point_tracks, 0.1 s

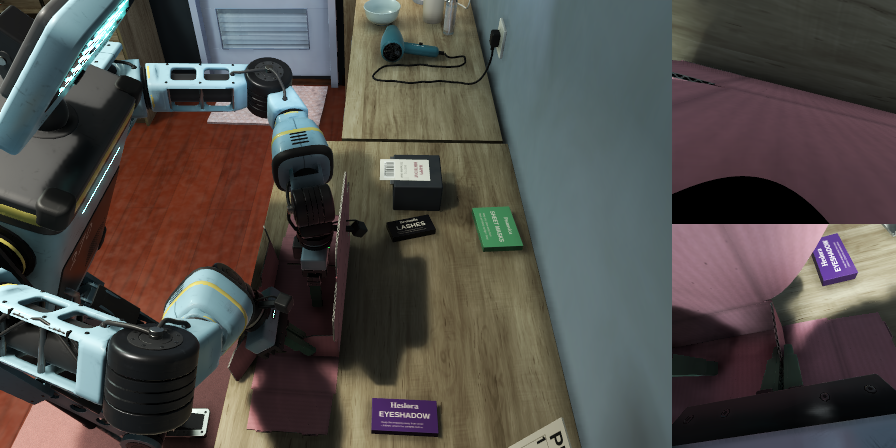R -51 223 1032, 68 54 49, -5 70 -71, 3. L -33 115 1167, 4 71 70, -8 70 -71, 101. Base. Camera 914, -3 -71 -70
0: (257.4, 314.8, 0.973)
1: (307.5, 340.1, 1.040)
2: (306.4, 350.7, 1.024)
10: (315.0, 238.4, 1.083)
11: (316.0, 302.3, 1.124)
12: (321.6, 257.0, 1.210)
base: (0.000, 0.000, 0.000)

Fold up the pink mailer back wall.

0: (261.2, 317.3, 0.978)
1: (309.7, 343.2, 1.045)
2: (308.9, 352.6, 1.031)
10: (311.7, 224.8, 1.064)
11: (312.9, 290.6, 1.104)
12: (318.3, 245.7, 1.190)
